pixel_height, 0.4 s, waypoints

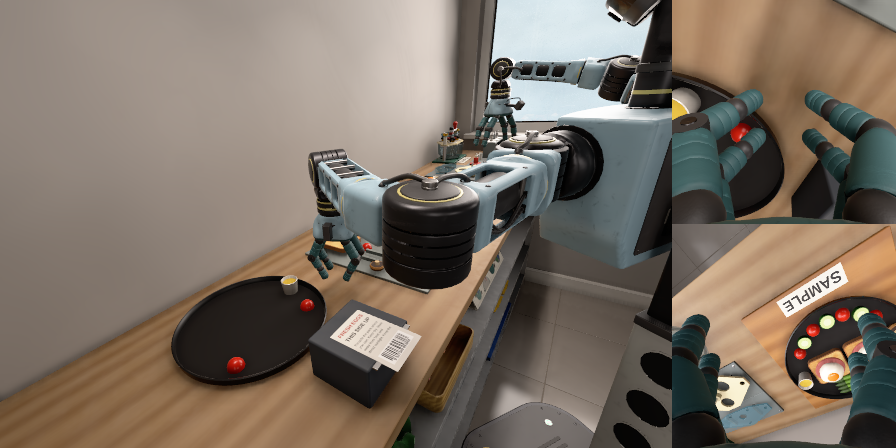R 534 199 1096, 0 100 0, -94 0 -35, 112, tips 19 -66 131, 19 66 131, -19 66 131, -19 -66 131. L -26 351 576, 0 100 0, 96 0 -29, 31, tips 19 24 131, 19 -24 131, -19 -24 131, -19 24 131. Base. Camera 418, -3 39 92, 100 8 0

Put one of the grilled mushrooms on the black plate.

R494139219500500500500 L376254061500462499501t500499500i500500500m500500500r500500500 B500500500
